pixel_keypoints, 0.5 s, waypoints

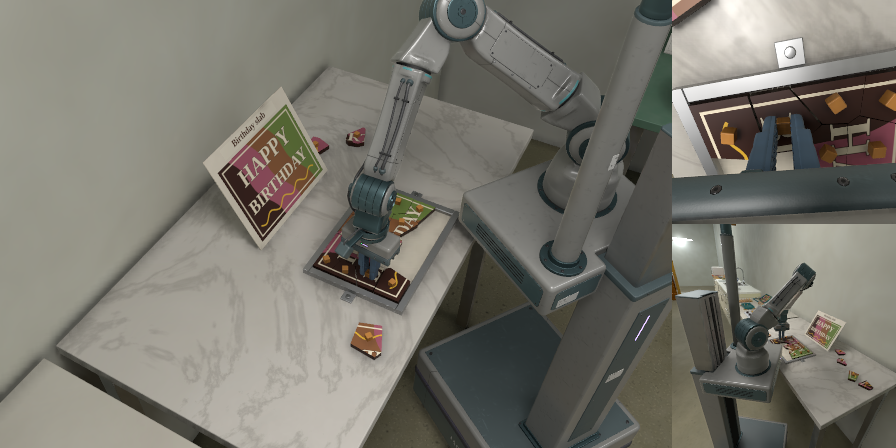R 69 98 1401, 0 68 73, -83 -41 38, 12. Base. Camera 1124, 0 -68 -73

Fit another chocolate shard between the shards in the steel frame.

R534508497539572496524559499
